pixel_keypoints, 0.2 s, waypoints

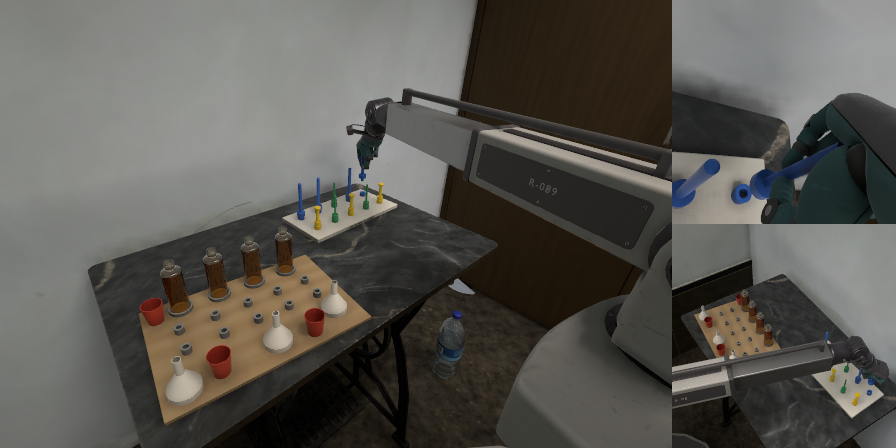R 93 -186 1139, 0 90 43, -18 -42 89, 0, tips 18 37 104, 19 57 103, 7 32 70, -8 29 64, -17 31 56. Base. Camera 499, 1 -88 -48

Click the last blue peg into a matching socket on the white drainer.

R528376519528430515526427523t500503498i501495497m500500500r500500499l500500501 B500500500
